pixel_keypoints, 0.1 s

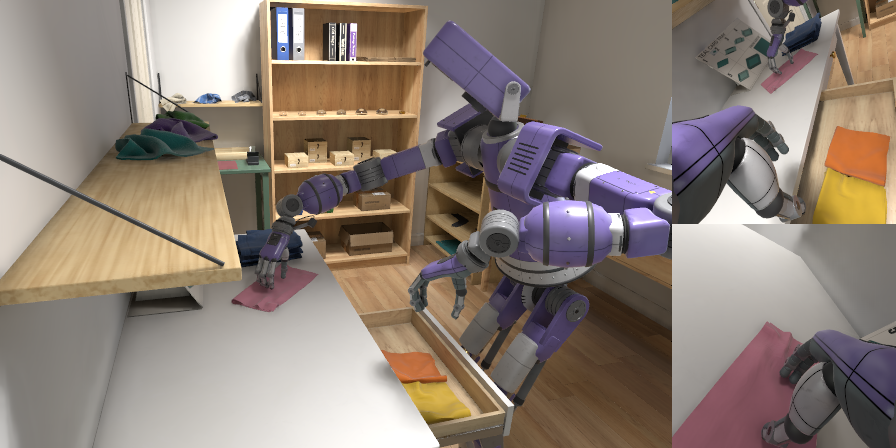R -176 165 1419, -2 94 33, -43 29 -86, 58, tips 15 10 124, 21 83 125, 4 84 125, -13 83 122. L 217 175 1004, -2 94 34, 82 21 -53, 55, tips 15 -12 125, 21 -82 125, 4 -82 125, -13 -82 122. Base. Camera 1460, 2 -94 -33

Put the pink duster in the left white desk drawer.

R439528501448576503432592498t500500500i500500500m500500500r500500500 L607544500617629502586616498t500500500i500501500m500500500r500501500 B500500500
